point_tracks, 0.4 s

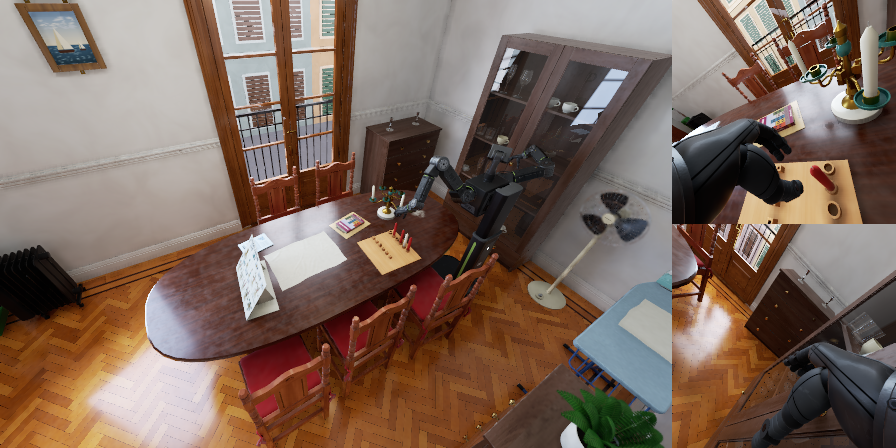R 1505 -503 2387, -3 75 66, -52 -57 63, 81, tips 13 -10 103, 18 89 104, 3 90 105, -11 90 102, -24 88 86. L 460 -53 2002, 5 67 74, 85 36 -38, 34, tips 13 -16 105, 20 -63 105, 5 -63 105, -9 -34 55, -18 -33 50. Base. Camera 1497, 3 -75 -66
0: (518.0, 151.0, 2.308)
1: (517.0, 166.6, 2.356)
2: (506.1, 161.4, 2.419)
3: (0.013, -0.010, 0.103)
4: (0.018, 0.089, 0.104)
5: (0.003, 0.090, 0.105)
6: (-0.011, 0.090, 0.102)
7: (-0.024, 0.088, 0.086)
10: (401.5, 203.6, 1.912)
11: (402.9, 216.9, 1.992)
12: (395.8, 214.3, 2.012)
13: (0.013, -0.016, 0.105)
14: (0.020, -0.063, 0.105)
15: (0.005, -0.063, 0.105)
16: (-0.009, -0.034, 0.055)
17: (-0.018, -0.033, 0.050)
base: (0.000, 0.000, 0.000)

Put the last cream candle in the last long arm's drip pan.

0: (518.0, 151.0, 2.308)
1: (517.0, 166.6, 2.355)
2: (506.2, 161.4, 2.419)
10: (409.9, 217.1, 1.873)
11: (411.0, 229.7, 1.956)
12: (403.5, 227.1, 1.974)
17: (-0.018, -0.033, 0.049)
